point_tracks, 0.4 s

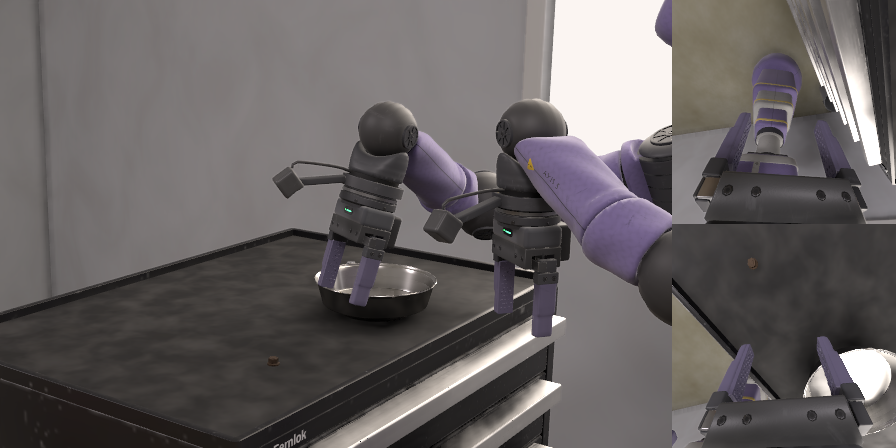R 8 68 1192, -27 96 8, -45 -20 87, 68. L 183 87 1055, -1 98 22, -32 -21 92, 68. Camera 1359, 2 -97 -22
0: (372.4, 180.5, 1.182)
1: (361.1, 294.6, 1.153)
2: (325.3, 274.7, 1.230)
10: (527.6, 191.4, 1.029)
11: (500.7, 298.7, 1.096)
12: (543.5, 324.5, 1.015)

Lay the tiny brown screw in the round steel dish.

0: (352.4, 185.0, 1.162)
1: (331.2, 295.8, 1.151)
2: (311.6, 285.5, 1.188)
10: (527.5, 192.3, 1.029)
11: (500.4, 299.4, 1.096)
12: (543.2, 325.4, 1.015)
